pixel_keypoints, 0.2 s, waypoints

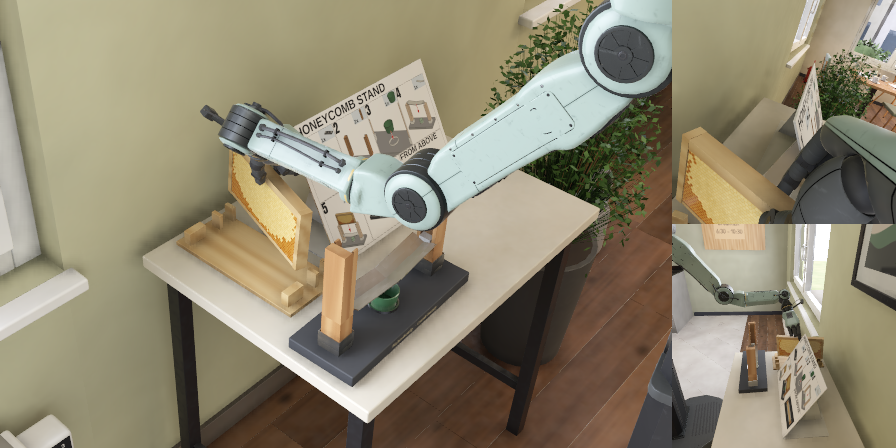R -125 -96 1787, -20 57 79, 70 -48 53, 9, tips 25 36 149, 21 74 150, 8 54 76, -14 52 67. Base. Camera 1233, 5 -79 -61

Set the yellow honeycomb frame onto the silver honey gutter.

R447350492432416493440409491t501528490i504477491m500499501r500500500 B500500500
